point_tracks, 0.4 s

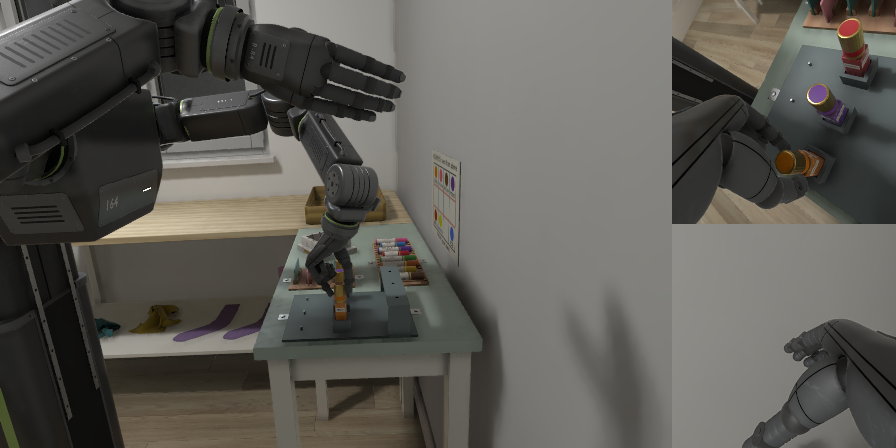R 25 -158 426, 75 -2 66, 60 45 -67, 81, tips 13 -10 103, 18 89 104, 3 90 105, -11 90 102, -24 88 86. L 5 119 758, 31 94 13, 83 -20 -52, 16, tips 13 -20 104, 13 -59 105, 5 -37 53, -9 -35 47, -19 -35 43. Base. Camera 398, -6 -96 -27
0: (257.8, 38.1, 0.347)
1: (330.8, 61.0, 0.460)
2: (393.5, 80.6, 0.393)
3: (0.013, -0.010, 0.103)
4: (0.018, 0.089, 0.104)
5: (0.003, 0.090, 0.105)
6: (-0.011, 0.090, 0.102)
7: (-0.024, 0.088, 0.086)
10: (317.0, 226.5, 0.743)
11: (345.9, 286.9, 0.749)
12: (329.6, 289.3, 0.768)
13: (0.013, -0.020, 0.104)
14: (0.013, -0.059, 0.105)
15: (0.005, -0.037, 0.053)
16: (-0.009, -0.035, 0.047)
17: (-0.019, -0.035, 0.043)
base: (0.000, 0.000, 0.000)

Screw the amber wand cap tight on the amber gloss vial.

0: (257.9, 38.0, 0.347)
1: (330.8, 60.9, 0.460)
2: (393.5, 80.4, 0.393)
10: (315.0, 230.6, 0.717)
11: (346.4, 283.7, 0.761)
12: (328.2, 292.5, 0.754)
13: (0.013, -0.019, 0.104)
14: (0.013, -0.060, 0.105)
15: (0.005, -0.037, 0.059)
16: (-0.009, -0.035, 0.053)
17: (-0.019, -0.034, 0.046)
